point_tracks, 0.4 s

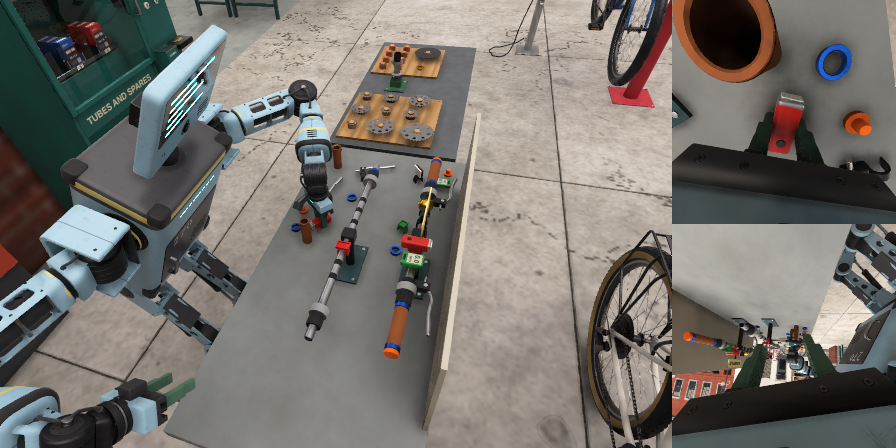R -315 315 778, 43 -10 90, -90 -1 43, 52. L -51 -9 1361, 6 69 72, -52 -59 62, 29. Base. Camera 987, -6 -69 -72
0: (120.5, 414.3, 0.671)
1: (189.7, 385.0, 0.763)
2: (163.5, 378.3, 0.794)
10: (316.9, 194.7, 1.275)
11: (316.8, 216.4, 1.377)
12: (323.8, 224.7, 1.346)
base: (0.000, 0.000, 0.000)

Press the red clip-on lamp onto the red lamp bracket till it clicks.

10: (317.2, 185.2, 1.243)
11: (318.8, 210.8, 1.335)
12: (322.5, 213.8, 1.324)
